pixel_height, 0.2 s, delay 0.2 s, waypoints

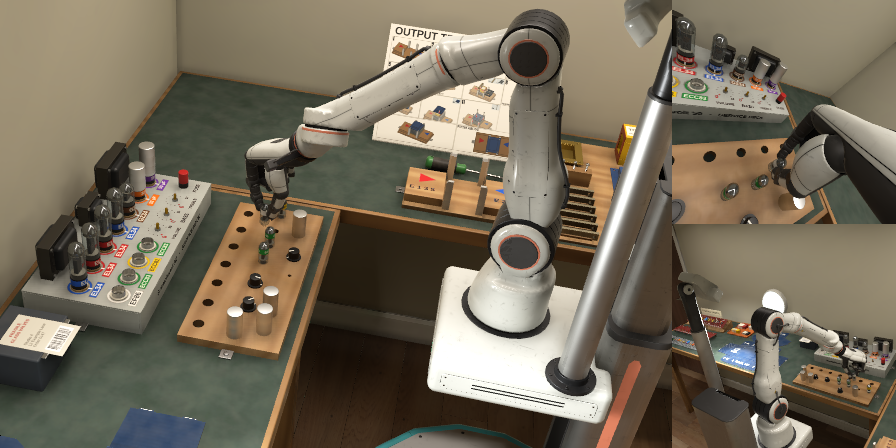R -56 1052 1514, -2 100 3, -65 -3 76, 5, tips 20 45 176, 23 81 178, 9 62 95, -14 58 85, -30 57 76. Base. Camera 1152, 5 58 81, 100 -9 0

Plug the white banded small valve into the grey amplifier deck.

R228219108499500500495t503522493i504477491m500501495r500501497l500501497 B500500500
